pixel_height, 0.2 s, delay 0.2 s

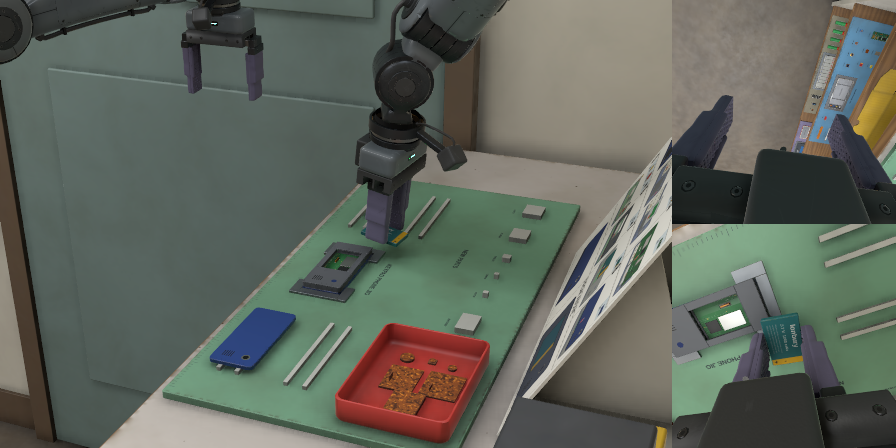R 53 609 1262, -9 99 8, 52 -2 86, 33. L -182 535 1612, 0 100 0, 93 0 -37, 94. Base. Camera 661, -1 43 90, 100 2 0

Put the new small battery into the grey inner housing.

R361231052490587500498 L224086126 B500500500
